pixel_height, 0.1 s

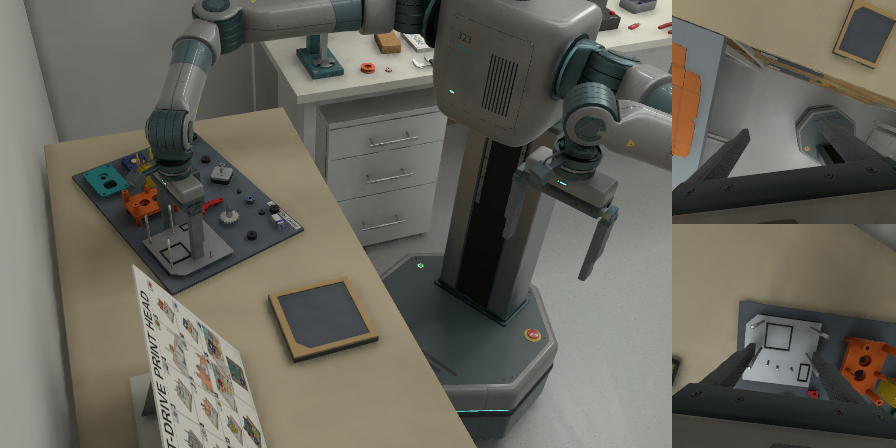R -269 1001 1092, -1 100 0, -63 -1 78, 104. L 375 792 859, 0 100 0, -74 0 67, 128. Base. Camera 1043, 3 66 75, 100 -4 0

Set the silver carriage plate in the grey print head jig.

R182236042500500500460 L546249251500500500500 B500500500
